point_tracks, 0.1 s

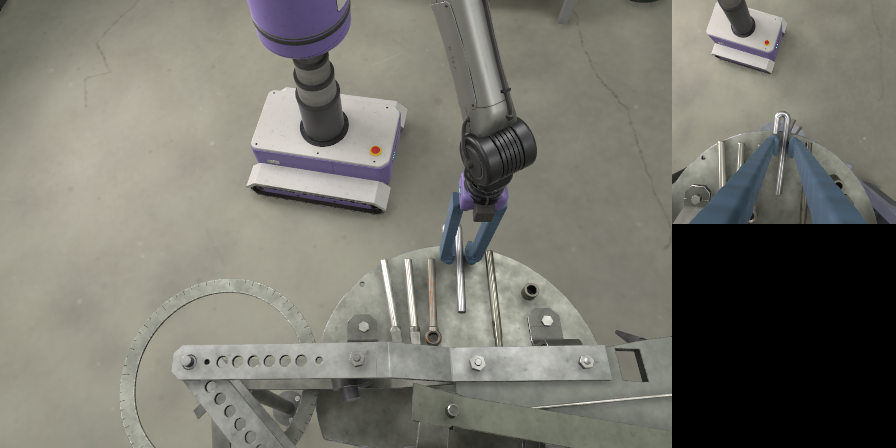R 280 63 1130, 9 42 90, 99 1 -10, 24. Camera 1894, -10 -41 -90
0: (467.6, 228.8, 1.022)
1: (449.7, 250.7, 1.132)
2: (469.7, 251.0, 1.128)

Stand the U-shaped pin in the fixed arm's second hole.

0: (472.0, 218.7, 1.017)
1: (448.0, 244.4, 1.122)
2: (470.1, 245.5, 1.121)
